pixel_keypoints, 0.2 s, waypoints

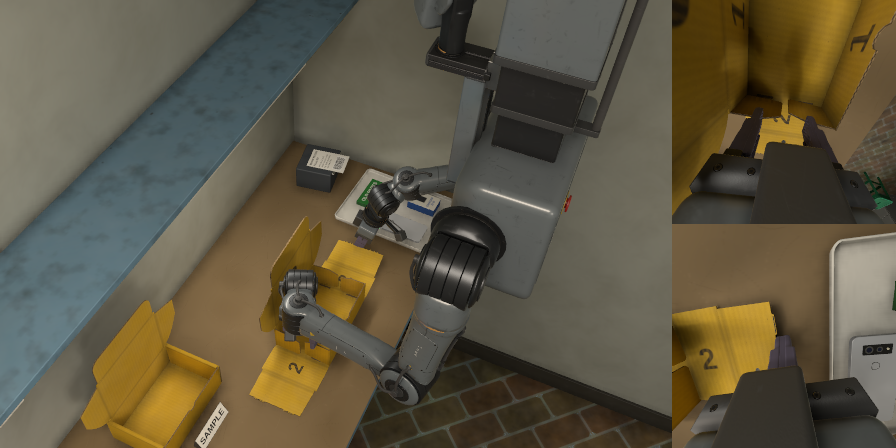R 69 54 2082, -27 56 79, 39 -68 62, 0. L -84 276 1799, -3 67 74, 91 32 -26, 58. Base. Camera 1603, 2 -67 -74

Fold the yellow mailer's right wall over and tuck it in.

R540492495521531493526520496 L465627502481678501451660502
